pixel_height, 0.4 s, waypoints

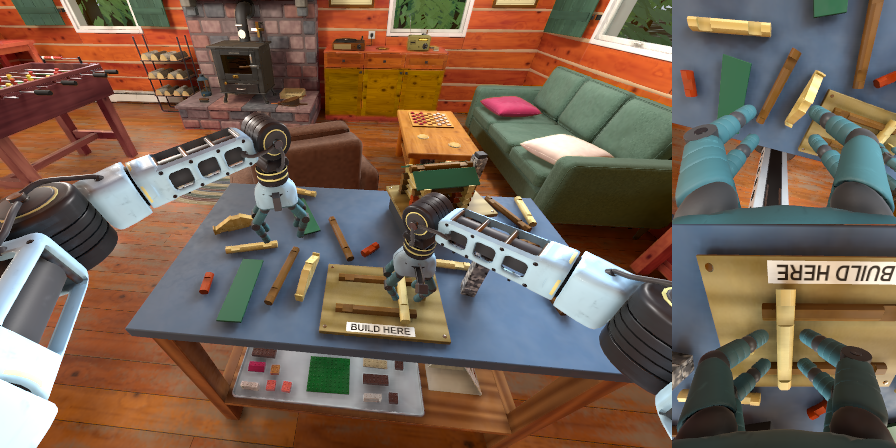R 162 520 372, -1 100 0, -100 -1 7, 32, tips 19 -24 131, 19 24 131, -19 24 131, -19 -24 131. L -121 409 456, 0 100 1, 97 0 23, 54, tips 19 33 131, 19 -37 131, -19 -37 131, -19 37 131. Base. Head 13 40. Camera 575, 0 65 76, 100 0 0

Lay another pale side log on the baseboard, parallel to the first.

R432293125500500500500t500501500i500500500m500500500r500499500 L273228151502462500479t500492500i500513500m500513500r500487500
